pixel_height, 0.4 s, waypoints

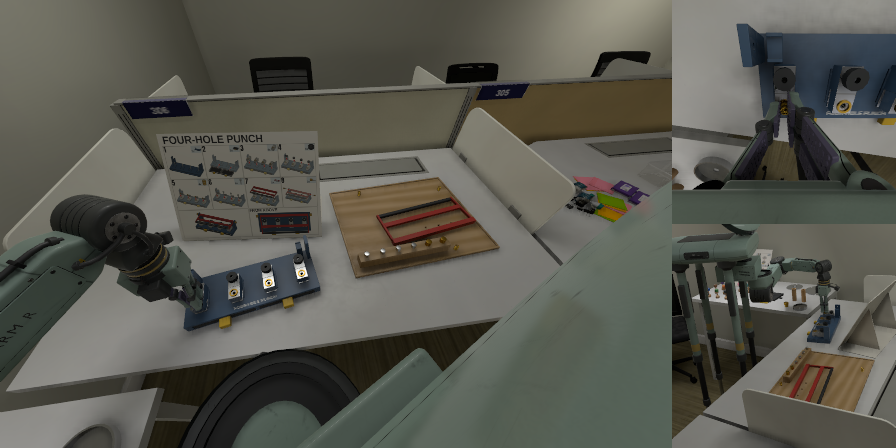R -312 467 203, 0 100 1, 95 0 31, 8. Base. Head -32 48. Camera 542, 0 74 67, 100 0 0

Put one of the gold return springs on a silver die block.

R191298072500500500492 B500500500
